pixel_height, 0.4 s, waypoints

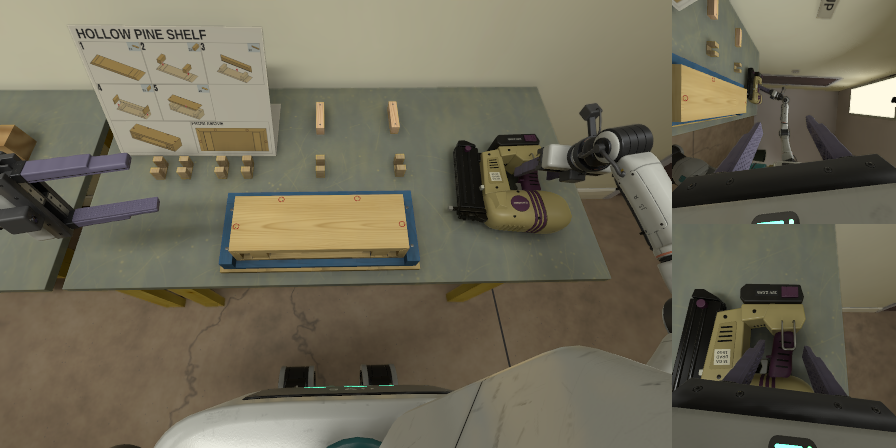R 519 669 444, 7 92 38, 99 -2 -13, 70. L -290 398 239, 97 7 23, 2 -98 20, 81. Base. Camera 738, 1 91 41, 100 -1 0

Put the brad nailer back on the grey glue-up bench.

R549166126500500500500 L135184339500500500500 B500500500
